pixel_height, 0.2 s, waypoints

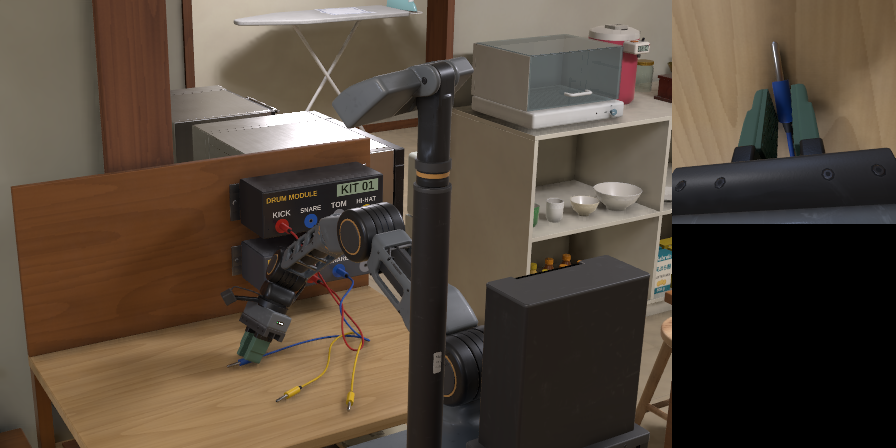R -176 967 1986, -41 86 -30, -59 0 81, 16. Base. Camera 987, 0 33 95, 100 0 0

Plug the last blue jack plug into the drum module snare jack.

R249353019500500500484 B500500500
